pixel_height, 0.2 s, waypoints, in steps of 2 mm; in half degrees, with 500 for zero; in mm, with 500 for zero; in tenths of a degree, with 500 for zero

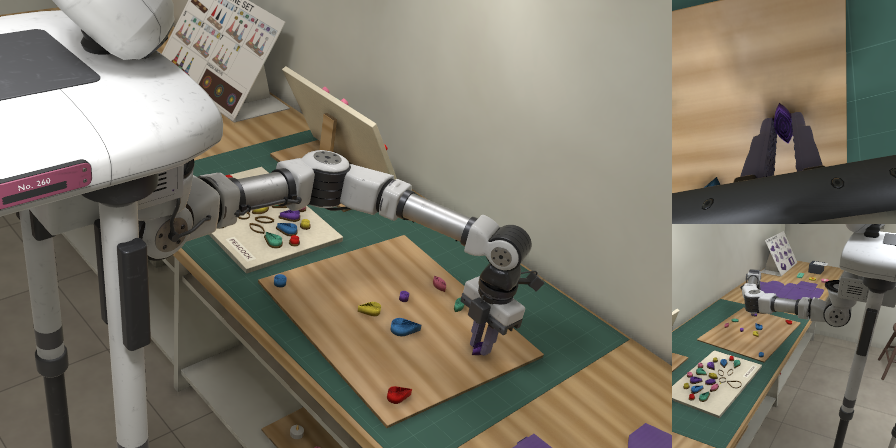R 391 1014 1168, 0 100 0, 60 0 -80, 17. Base. Camera 1843, 6 55 83, 99 -11 0

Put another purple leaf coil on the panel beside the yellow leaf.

R481339420500501500497 B500499500
